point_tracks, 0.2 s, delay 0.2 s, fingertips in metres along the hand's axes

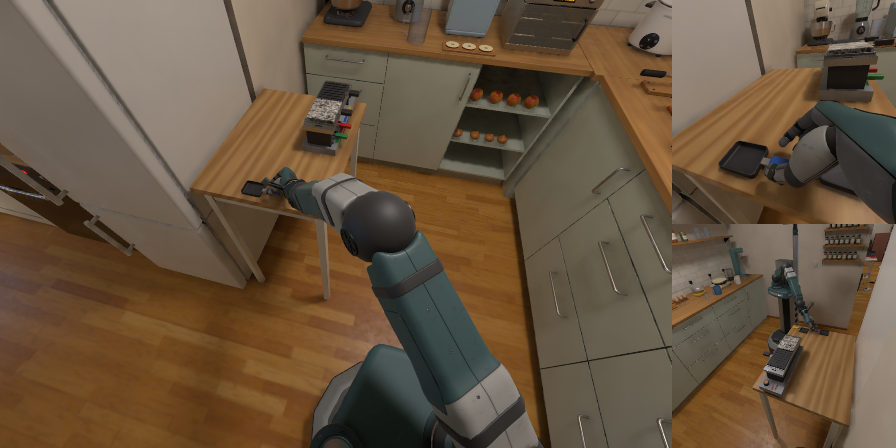R -212 -123 875, -72 22 66, 25 -80 54, 18, tips 15 24 124, 15 70 126, 6 43 74. Base. Head 33 56. Camera 698, 0 -56 -83
0: (292.5, 172.6, 0.795)
1: (267.7, 189.6, 0.864)
2: (272.2, 181.1, 0.885)
3 thumb: (0.015, 0.024, 0.124)
4 index: (0.015, 0.070, 0.126)
5 middle: (0.006, 0.043, 0.074)
base: (0.000, 0.000, 0.000)
head: (0.575, 0.979)

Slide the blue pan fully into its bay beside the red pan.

0: (293.6, 177.3, 0.813)
1: (269.2, 193.7, 0.881)
2: (273.5, 185.2, 0.902)
3 thumb: (0.015, 0.023, 0.124)
4 index: (0.015, 0.070, 0.125)
5 middle: (0.006, 0.043, 0.073)
